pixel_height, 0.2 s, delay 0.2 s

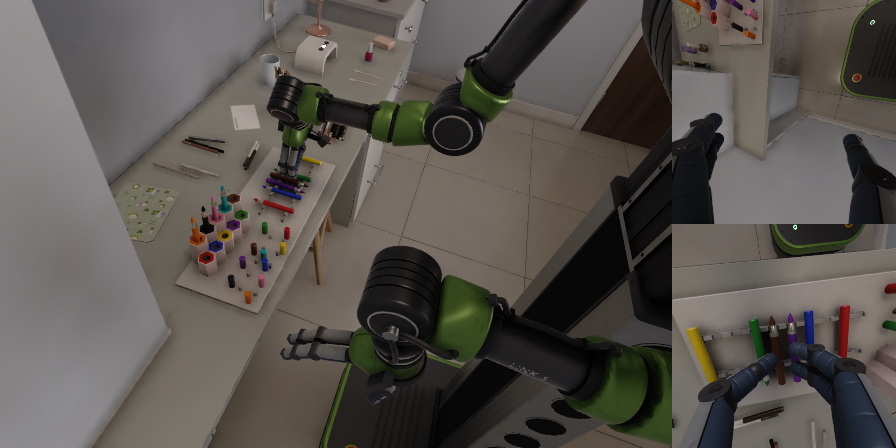R -35 718 812, -5 99 -9, -35 -11 -93, 12, tips 0 -16 146, 12 14 146, -12 14 147. L 61 579 234, -45 88 15, 84 47 -27, 126, tips 0 75 145, 12 -74 147, -12 -74 147. Base. Camera 785, 8 75 66, 99 -11 0

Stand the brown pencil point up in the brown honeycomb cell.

R293172050504497499501t500500500i500500500m500500500 L335371206500500500500 B500500500
